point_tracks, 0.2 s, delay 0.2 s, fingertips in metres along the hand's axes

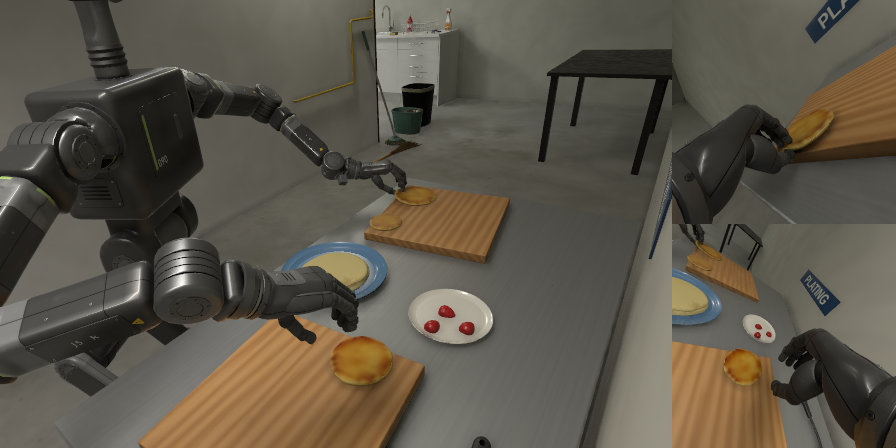R -18 145 592, 32 75 57, 80 -54 26, 32, tips 15 23 124, 21 71 125, 4 71 125, -13 70 122, -28 73 109. L 198 -109 1307, 68 65 34, -73 59 34, 9, tips 15 -34 124, 21 -58 126, 4 -60 125, -12 -54 121, -28 -56 110. Base. Camera 579, -8 -88 -47
0: (289.9, 266.0, 0.523)
1: (307.5, 335.3, 0.585)
2: (337.0, 313.1, 0.599)
3 thumb: (0.015, 0.023, 0.124)
4 index: (0.021, 0.071, 0.125)
5 middle: (0.004, 0.071, 0.125)
6 ring: (-0.013, 0.070, 0.122)
7 little: (-0.028, 0.073, 0.109)
10: (373.2, 161.9, 1.267)
11: (394.2, 191.5, 1.312)
12: (401.5, 185.7, 1.302)
13 thumb: (0.015, -0.034, 0.124)
14 index: (0.021, -0.058, 0.126)
15 middle: (0.004, -0.060, 0.125)
16 ring: (-0.012, -0.054, 0.121)
17 little: (-0.028, -0.056, 0.110)
base: (0.000, 0.000, 0.000)

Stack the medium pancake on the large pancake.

0: (290.1, 266.0, 0.523)
1: (307.6, 335.4, 0.585)
2: (337.2, 313.1, 0.599)
6 ring: (-0.013, 0.071, 0.122)
10: (373.1, 162.0, 1.267)
11: (393.8, 191.9, 1.313)
12: (401.9, 185.5, 1.302)
13 thumb: (0.015, -0.032, 0.124)
14 index: (0.021, -0.062, 0.125)
15 middle: (0.004, -0.061, 0.125)
16 ring: (-0.012, -0.062, 0.121)
17 little: (-0.027, -0.061, 0.109)
